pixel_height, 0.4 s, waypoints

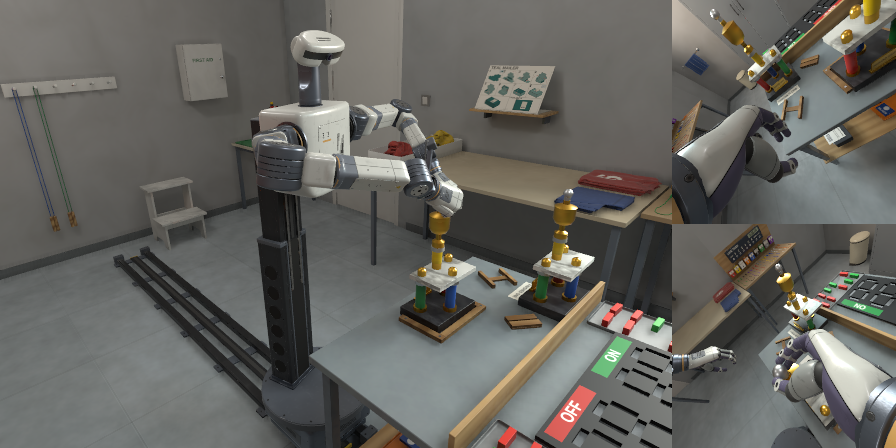R 279 411 1131, 0 52 85, 96 26 -15, 18, tips 15 30 124, 24 64 125, 6 63 125, -10 43 57, -22 42 51. L 371 573 1473, 0 100 0, -68 0 73, 35, tips 15 -22 124, 24 -72 125, 6 -72 126, -10 -40 66, -21 -39 60. Base. Camera 775, -1 38 92, 100 3 0

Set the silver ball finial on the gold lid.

R440200364500500500517t500488500i500512500m500512500r500499502l500500500 L442209202500500500501t500501500i500500500m500500500r500500500l500500500 B500500500
